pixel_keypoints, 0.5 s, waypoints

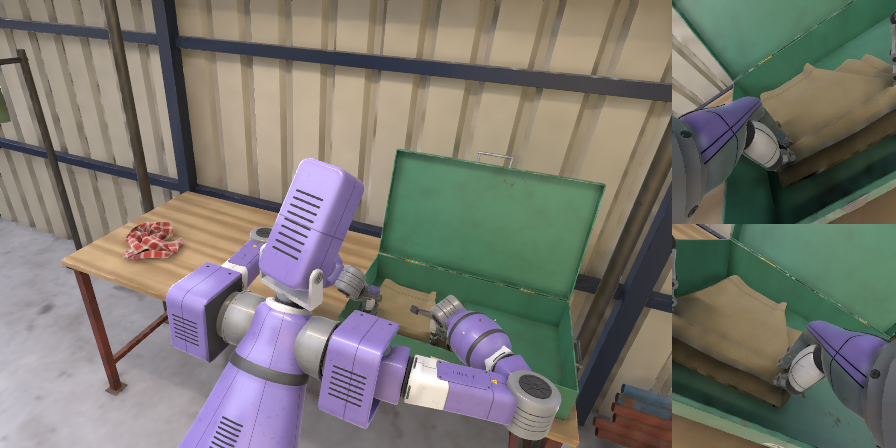R 288 331 1240, -12 83 54, 44 -44 78, 2, tips 15 33 124, 21 50 126, 3 50 125, -13 48 122. L 110 283 1312, 7 88 47, -44 45 -78, 2, tips 16 -33 124, 22 -50 125, 3 -50 126, -13 -48 122. Base. Camera 947, 4 -87 -48

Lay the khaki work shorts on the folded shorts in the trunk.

R605633501593681498594677493t506542478i496473485m502487492r500499500 L532597501531647499533644494t505456477i496527485m502514492r500501499 B500500500
